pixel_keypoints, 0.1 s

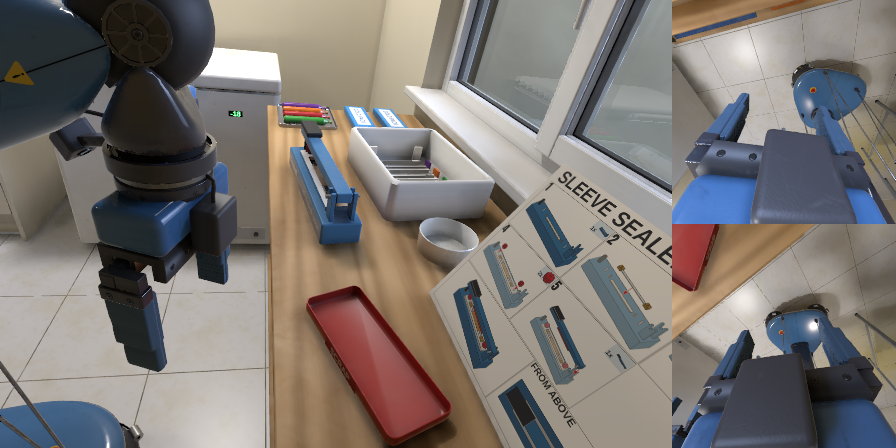R -133 72 346, -11 83 55, -23 51 -83, 94. L -285 -114 706, -11 83 55, -23 51 -83, 94. Base. Camera 1255, 11 -83 -54

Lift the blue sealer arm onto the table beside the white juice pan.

R336440507381562505309697506 L333303503321423502358387502 B511509527
